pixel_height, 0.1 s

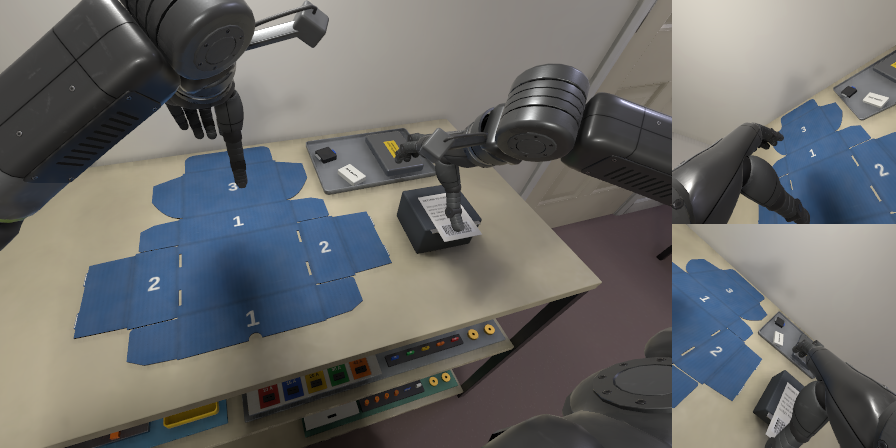R 157 359 388, 1 100 0, -36 0 93, 96, tips 15 -36 106, 21 129 107, 4 130 108, -13 131 104, -30 123 86. L -133 270 365, 0 100 0, 44 0 -90, 96, tips 15 12 123, 21 -106 124, 4 -106 125, -13 -107 122, -28 -104 102. Base. Head -26 44. Camera 524, 3 75 67, 100 -4 0

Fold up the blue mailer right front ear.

R397204124500503500500t500500500m500500500r500500501l499502498 L228151254 B500500500
